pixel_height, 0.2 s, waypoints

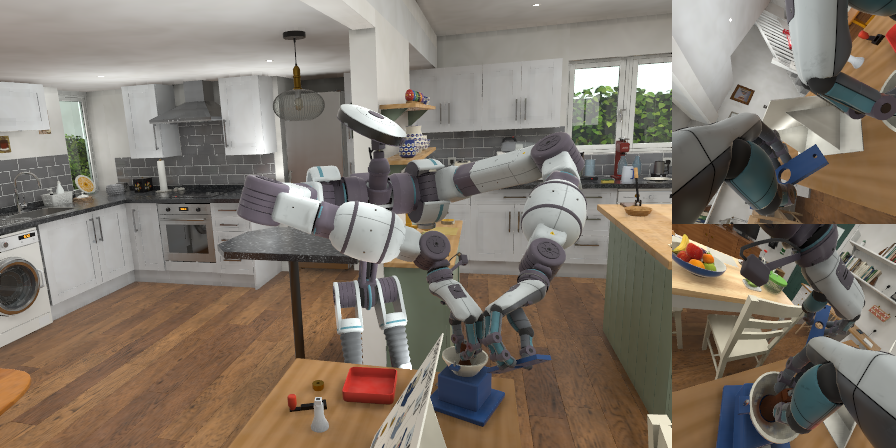R 281 550 1081, -1 100 0, 35 0 -94, 12, tips 21 41 153, 34 74 154, 9 73 154. L 337 484 897, 0 77 -63, 90 28 34, 31, tips 21 -33 153, 34 -84 154, 9 -84 154. Base. Camera 691, -1 20 98, 100 5 0

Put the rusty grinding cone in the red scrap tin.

R463335175501499499488t502514496i498493498m500495498 L514358209500500500485t501483496i499508498m500507498 B500500500
